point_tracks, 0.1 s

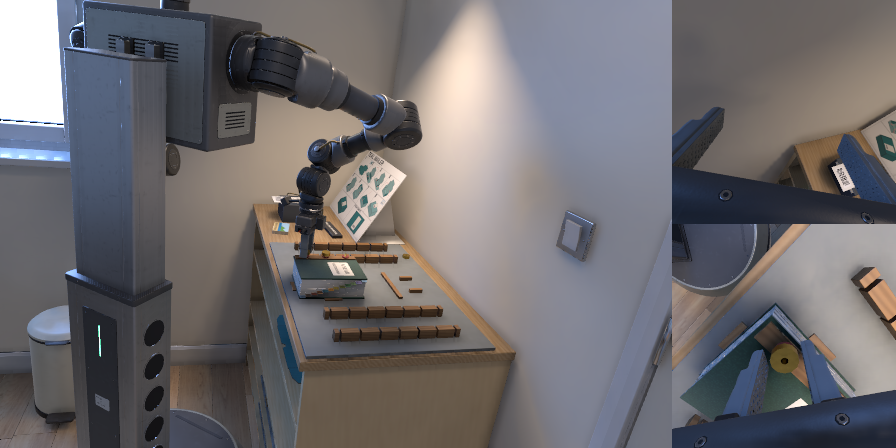R -86 78 1439, -12 94 33, 27 -29 92, 33. L -459 -446 1762, 13 19 97, 97 16 -16, 110. Base. Camera 652, 12 -94 -33
0: (309.4, 210.9, 1.399)
1: (302.1, 253.1, 1.414)
2: (308.1, 246.9, 1.463)
10: (191.7, 81.3, 1.645)
11: (222.8, 99.4, 1.751)
12: (188.7, 95.2, 1.773)
base: (0.000, 0.000, 0.000)

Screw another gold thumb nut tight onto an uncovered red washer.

0: (309.5, 210.9, 1.399)
1: (306.8, 253.7, 1.415)
2: (303.7, 246.4, 1.463)
10: (191.7, 81.3, 1.645)
11: (222.8, 99.4, 1.751)
12: (188.7, 95.1, 1.773)
